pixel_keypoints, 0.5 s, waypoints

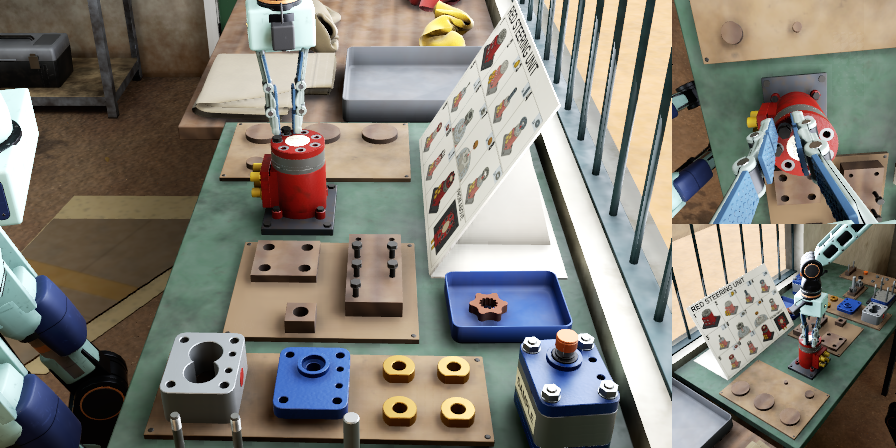R -77 -161 1303, 2 85 53, 99 -9 10, 19. Base. Camera 1527, -2 -85 -53

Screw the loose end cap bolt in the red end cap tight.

R445230500441343501459342498 B500500500
